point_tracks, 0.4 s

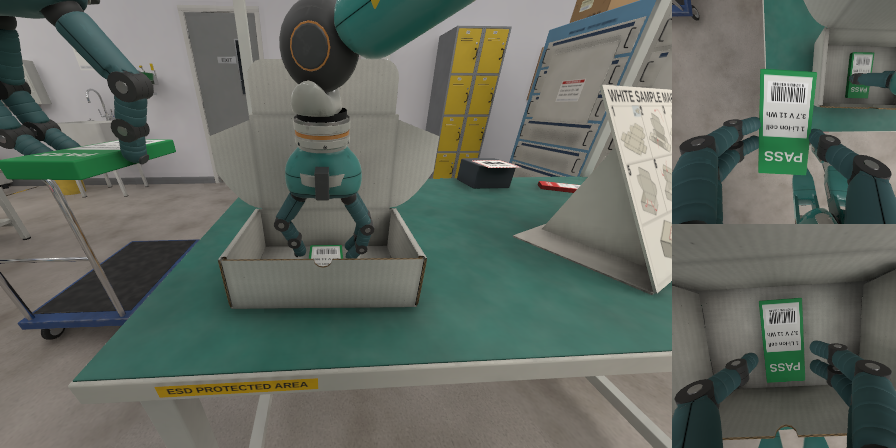R -15 33 356, 0 83 56, 100 0 1, 56, tips 0 -37 146, 12 36 147, -12 37 146. L -211 -68 212, 0 83 55, 100 1 -1, 51, tips 0 35 145, 12 -33 146, -12 -33 146. Base. Head 0 26. Camera 239, 0 -90 -44
0: (322.3, 166.9, 0.288)
1: (298.1, 246.2, 0.355)
2: (350.9, 245.9, 0.356)
3: (0.000, -0.037, 0.146)
4: (0.012, 0.036, 0.147)
5: (-0.012, 0.037, 0.146)
10: (-21.3, -60.9, 0.146)
11: (130.5, 144.0, 0.212)
12: (49.1, 143.7, 0.212)
13: (0.000, 0.035, 0.145)
14: (0.012, -0.033, 0.146)
15: (-0.012, -0.033, 0.146)
base: (0.000, 0.000, 0.000)
head: (-0.001, 0.450)

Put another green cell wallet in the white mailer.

0: (356.1, 75.6, 0.233)
1: (312.4, 190.0, 0.300)
2: (389.9, 189.7, 0.301)
3: (0.000, -0.047, 0.146)
4: (0.012, 0.046, 0.146)
5: (-0.012, 0.045, 0.146)
10: (-19.0, -60.1, 0.146)
11: (123.3, 144.2, 0.212)
12: (58.9, 143.9, 0.212)
13: (0.000, 0.019, 0.142)
14: (0.012, -0.017, 0.142)
15: (-0.012, -0.021, 0.144)
